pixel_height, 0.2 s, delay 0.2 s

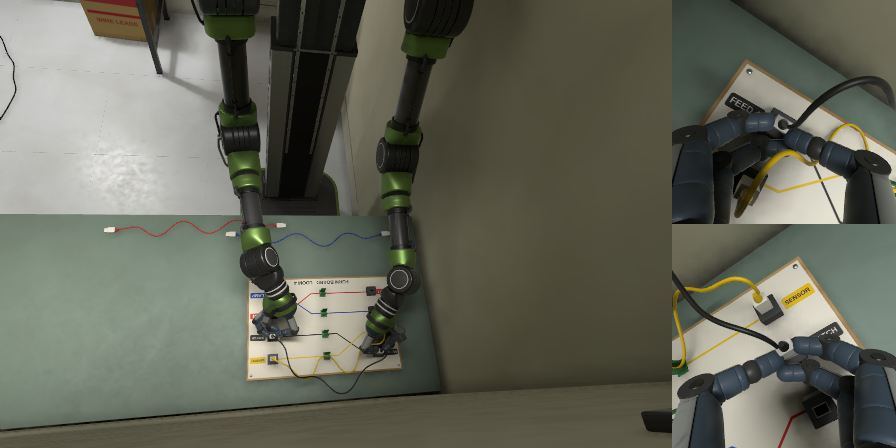R 32 1119 172, -6 81 -58, -93 17 33, 0, tips 0 -9 129, 12 16 132, -12 0 126. L 326 1126 140, 14 82 -55, -86 -17 -47, 0, tips 0 9 128, 12 -16 132, -12 2 127. Base. Camera 1162, 16 89 42, 98 -18 0

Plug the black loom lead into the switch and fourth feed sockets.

R274334044501500500500t500505498i500482490m500503502 L378349043499500500500t500488491i500520487m500506496 B500500500
